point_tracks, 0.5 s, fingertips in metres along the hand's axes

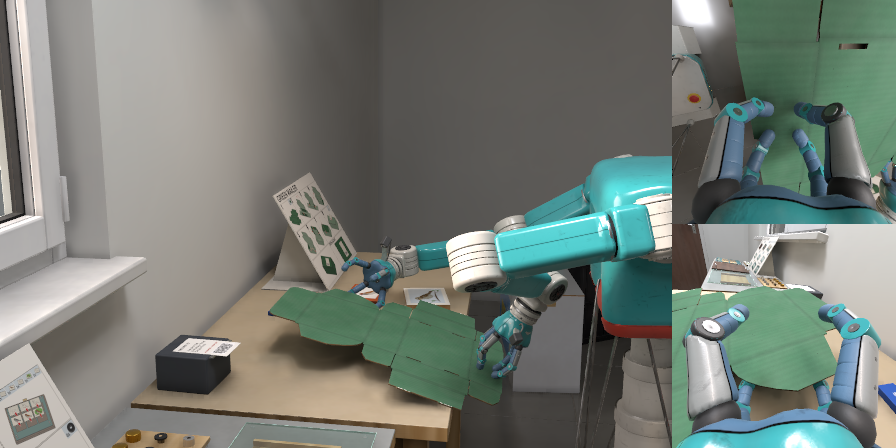R 52 150 1953, -57 26 -77, -63 45 63, 96, tips 0 -55 123, 55 0 123, 0 55 123, -55 0 123. L 321 297 1744, -48 83 28, -75 -23 -62, 35, tips 0 24 123, 24 0 123, 0 -24 123, -23 0 123. Base. Camera 1410, -1 -98 -21
0: (384.2, 271.3, 2.046)
1: (373.6, 276.8, 1.917)
2: (341.3, 297.0, 1.990)
3 thumb: (0.000, -0.055, 0.123)
4 index: (0.055, 0.000, 0.123)
5 middle: (0.000, 0.055, 0.123)
6 ring: (-0.055, 0.000, 0.123)
10: (519.0, 318.7, 1.711)
11: (479.7, 363.0, 1.727)
12: (496.4, 366.2, 1.761)
13 thumb: (0.000, 0.024, 0.123)
14 index: (0.024, 0.000, 0.123)
15 middle: (0.000, -0.024, 0.123)
16 ring: (-0.023, 0.000, 0.123)
base: (0.000, 0.000, 0.000)

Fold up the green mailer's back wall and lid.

0: (384.2, 271.4, 2.047)
1: (373.7, 276.9, 1.917)
2: (341.3, 297.2, 1.990)
10: (513.4, 299.3, 1.717)
11: (474.4, 343.8, 1.733)
12: (491.5, 347.2, 1.768)
14 index: (0.025, 0.000, 0.123)
15 middle: (0.000, -0.025, 0.124)
